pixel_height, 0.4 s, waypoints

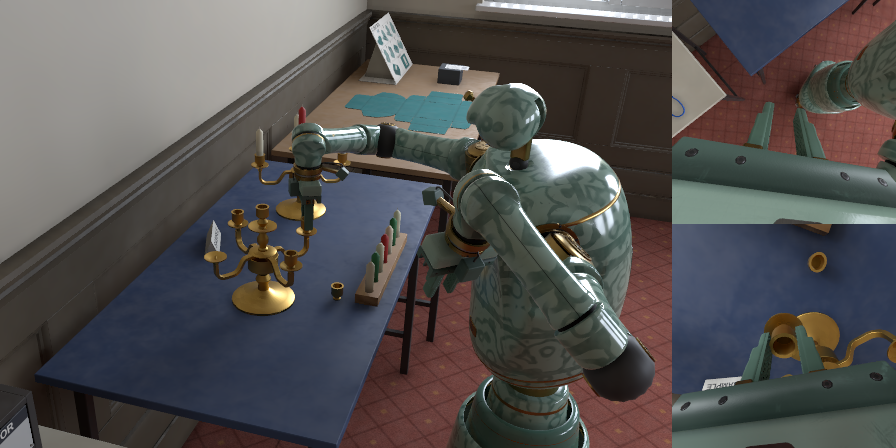R -44 804 1612, 0 100 0, 21 0 -98, 30. L 186 602 992, -17 90 40, 92 -1 40, 26. Base. Camera 985, 2 45 89, 100 -3 0

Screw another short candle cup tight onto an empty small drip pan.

R306221180500500500515 L439285383 B500500500
